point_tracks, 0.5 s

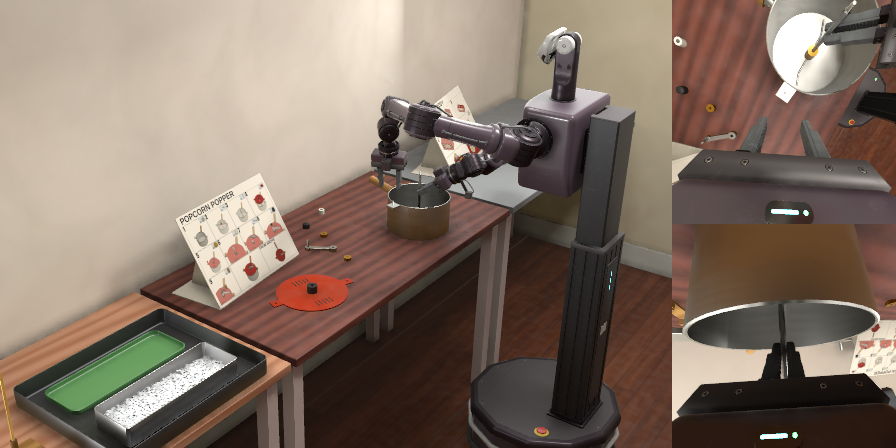R 300 -115 3081, -78 40 49, -33 41 -85, 8. L 180 -133 2940, 6 82 56, 94 14 -30, 48. Base. Camera 2146, 0 -90 -43
0: (449.5, 175.4, 3.023)
1: (421.7, 188.5, 3.093)
2: (419.8, 191.5, 3.069)
10: (388.0, 151.8, 2.873)
11: (398.7, 184.4, 2.930)
12: (379.2, 181.8, 2.951)
base: (0.000, 0.000, 0.000)

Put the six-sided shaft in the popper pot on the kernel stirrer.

0: (449.3, 177.6, 3.026)
1: (421.2, 191.0, 3.094)
2: (419.8, 193.2, 3.077)
10: (388.0, 151.8, 2.873)
11: (398.7, 184.3, 2.930)
12: (379.2, 181.8, 2.951)
